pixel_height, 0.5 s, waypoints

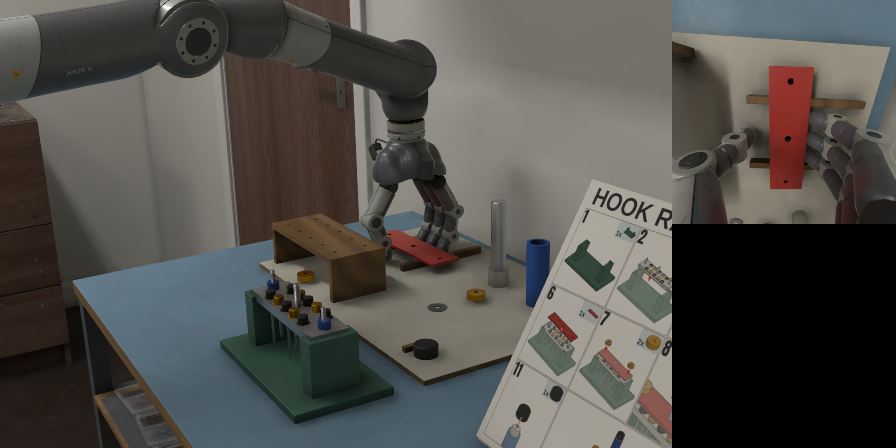R 97 509 1464, 1 100 1, 88 -2 47, 67, tips 0 -50 176, 30 40 178, 0 41 178, -30 41 178. Base. Camera 540, -2 31 95, 100 5 0

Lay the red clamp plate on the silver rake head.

R410242032500500500484t500508500i500491500m500491500r500491500
